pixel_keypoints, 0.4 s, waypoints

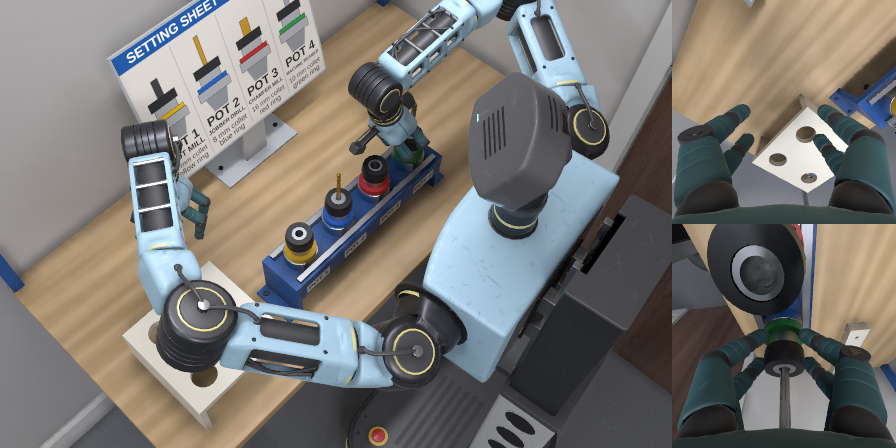R 125 -155 1411, 28 28 92, -64 -66 40, 31, tips 18 -24 131, 19 23 131, -19 29 132, -19 -29 132. L -275 -3 1285, 0 52 86, 100 6 -3, 70, tips 19 43 131, 19 -43 131, -19 -43 131, -19 43 131. Base. Camera 1301, 0 -52 -86

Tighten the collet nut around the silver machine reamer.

R543318512566388501560354507t500500500i500500500m500472490r500528490 L326438500365499500316494500i500500500m500499500r500500500 B500500500
